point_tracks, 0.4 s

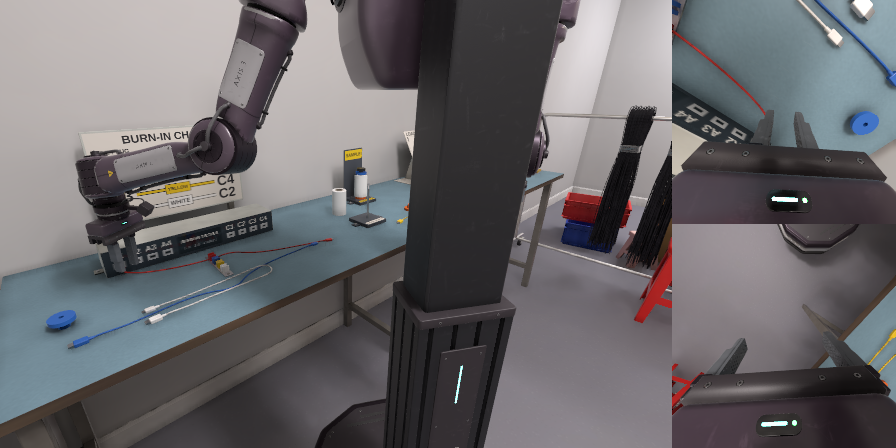R 514 -61 1054, 1 93 37, -97 -8 21, 110. L -506 95 799, 0 93 37, -26 36 -90, 29. Base. Camera 1230, -1 -93 -37
0: (502.8, 166.5, 1.010)
1: (518.3, 205.2, 1.040)
2: (474.4, 202.6, 1.068)
10: (113.5, 215.6, 0.754)
11: (117.2, 266.9, 0.777)
12: (133.9, 257.6, 0.821)
base: (0.000, 0.000, 0.000)

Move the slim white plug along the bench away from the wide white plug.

0: (502.7, 166.5, 1.010)
1: (518.2, 205.2, 1.040)
2: (474.2, 202.5, 1.068)
10: (124.4, 226.1, 0.709)
11: (134.8, 280.3, 0.731)
12: (139.2, 270.0, 0.774)
